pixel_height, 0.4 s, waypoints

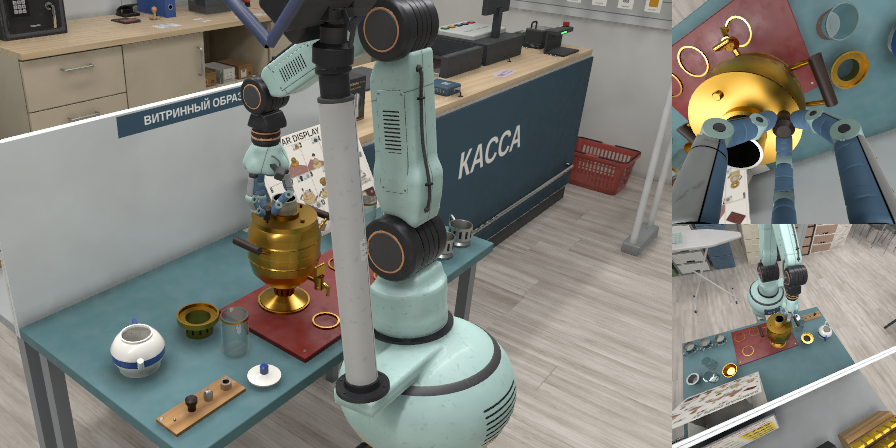R -127 619 1319, 0 100 1, -99 0 12, 16, tips 0 -16 146, 14 8 146, -14 8 146. Base. Camera 879, 2 44 90, 100 -3 0

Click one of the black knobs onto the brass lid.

R266211250499501500498t500523486i472480477m529483477 B499500500
